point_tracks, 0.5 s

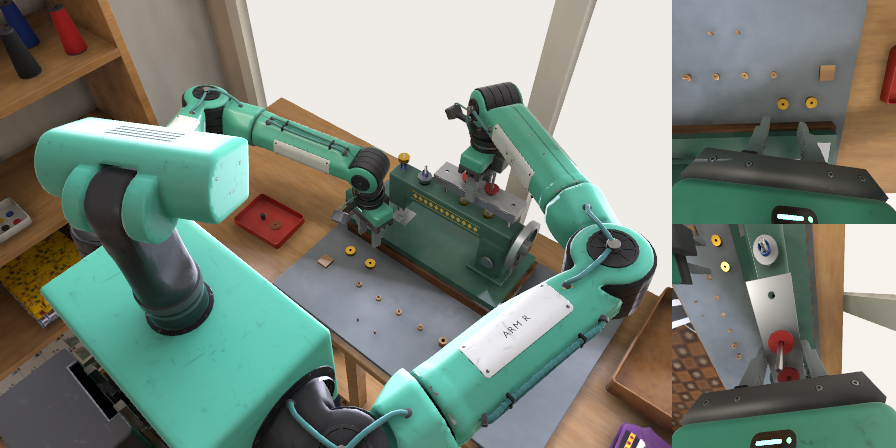R 293 -75 1074, 7 64 76, 67 -60 45, 48. L 77 26 1203, 6 64 76, -59 -60 55, 40. Base. Camera 1068, -6 -64 -76
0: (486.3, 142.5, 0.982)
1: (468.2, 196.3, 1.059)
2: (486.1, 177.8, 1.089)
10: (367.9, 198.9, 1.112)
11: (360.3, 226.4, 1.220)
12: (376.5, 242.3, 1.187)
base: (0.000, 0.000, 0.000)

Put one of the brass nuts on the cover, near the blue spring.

0: (485.6, 148.2, 0.991)
1: (469.0, 199.6, 1.070)
2: (484.1, 183.8, 1.095)
10: (368.0, 219.8, 1.162)
11: (361.1, 244.0, 1.271)
12: (375.8, 260.2, 1.237)
base: (0.000, 0.000, 0.001)
